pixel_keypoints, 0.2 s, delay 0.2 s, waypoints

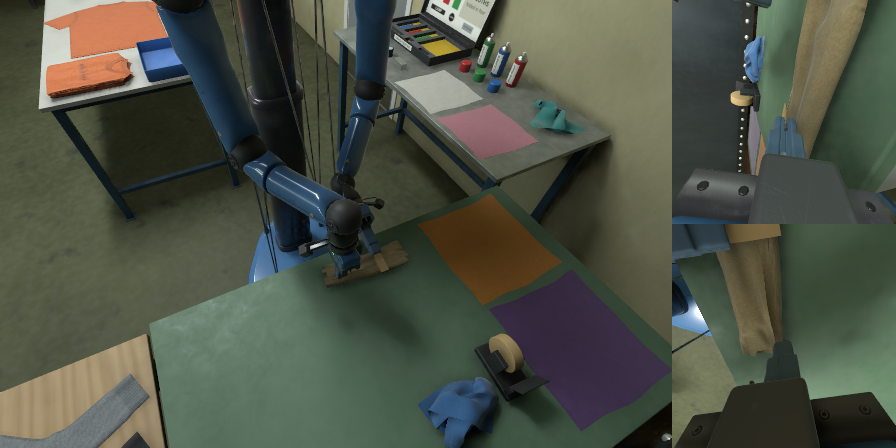R 13 125 899, -2 62 78, 43 71 -56, 0. L 109 74 985, 40 87 -29, -15 38 92, 2. Base. Camera 1007, 2 -63 -78

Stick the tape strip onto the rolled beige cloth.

R509530502 L520482499536538496538536504 B501500500
